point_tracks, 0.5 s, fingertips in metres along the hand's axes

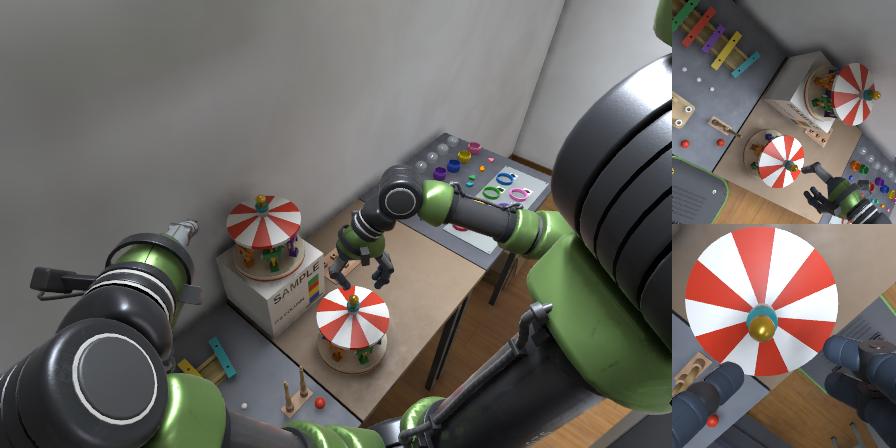R 53 117 865, 6 72 70, 98 -16 8, 46, tips 0 -32 145, 12 31 147, -12 31 147. L -176 75 457, -20 20 96, 16 -96 23, 126, tips 0 75 145, 12 -74 147, -12 -74 147. Base. Camera 934, 0 -72 -70
0: (359.6, 239.7, 0.782)
1: (345.0, 283.0, 0.863)
2: (376.6, 277.5, 0.868)
3 thumb: (0.000, -0.032, 0.145)
4 index: (0.012, 0.031, 0.147)
5 middle: (-0.012, 0.031, 0.147)
10: (147.3, 286.6, 0.342)
11: (188.3, 227.8, 0.474)
12: (154.3, 363.2, 0.440)
13 thumb: (0.000, 0.075, 0.145)
14 index: (0.012, -0.074, 0.147)
15 middle: (-0.012, -0.074, 0.147)
base: (0.000, 0.000, 0.000)

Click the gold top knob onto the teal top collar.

0: (377.5, 237.8, 0.768)
1: (361.1, 282.0, 0.849)
2: (393.2, 276.4, 0.853)
10: (148.1, 286.3, 0.342)
11: (188.8, 227.6, 0.474)
12: (154.7, 363.0, 0.440)
